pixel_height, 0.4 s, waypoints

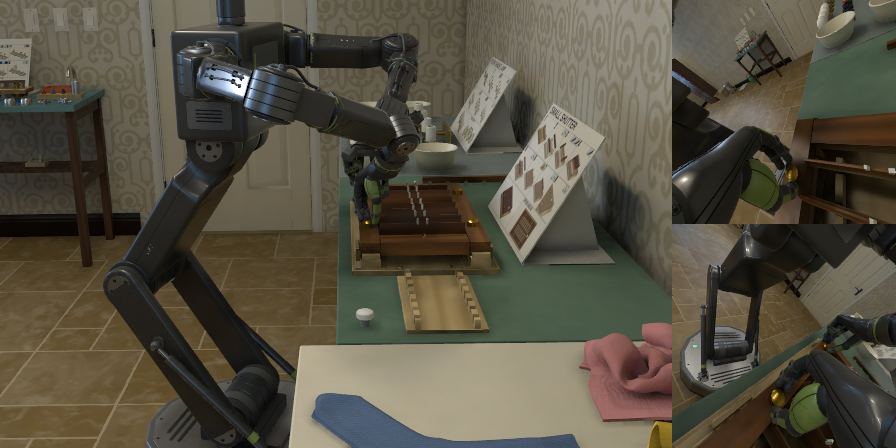R 62 515 1686, 0 100 2, -42 -1 91, 26, tips 14 26 125, 24 67 126, 6 68 126, -10 42 57, -22 42 51. L 62 514 1940, -1 100 2, 61 2 -79, 24, tips 15 -27 124, 24 -66 125, 6 -65 126, -11 -43 56, -22 -42 51. Base. Camera 588, -1 30 95, 100 2 0

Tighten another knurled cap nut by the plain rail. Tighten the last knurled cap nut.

R368215075498394500501t500500500i500501500m500501500r500498508l500498505 L365185075500395500503t500500500i500499500m501497500r500501506l501502506 B500500500
